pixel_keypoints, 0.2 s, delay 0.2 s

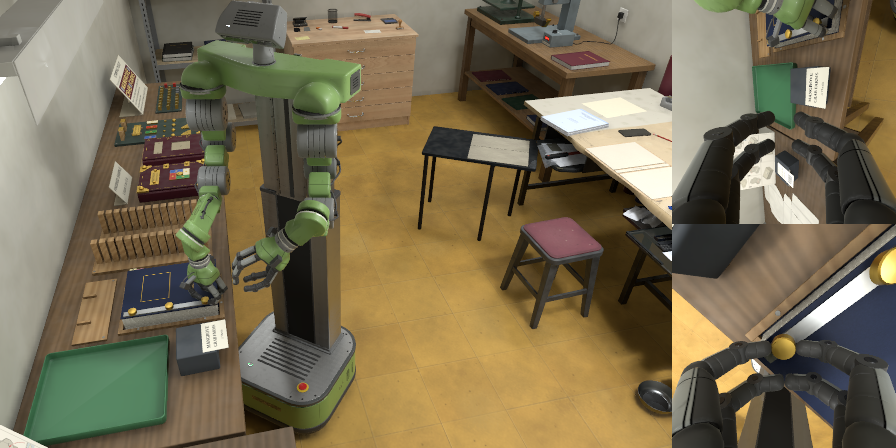R -394 230 1677, 3 78 62, -90 -25 37, 23, tips 19 -19 131, 18 20 131, -18 8 126, -18 -8 126. L -242 144 1397, -73 62 29, 66 53 53, 20, tips 18 18 147, 18 -18 146, -18 -18 146, -18 18 147. Base. Camera 1208, -1 -81 -58

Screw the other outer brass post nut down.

R364567501379607507361610494t500494500i500507500m500514504r500486504 L438539500411585499402576502t500500500i500501501m500501501r500500500 B500500500
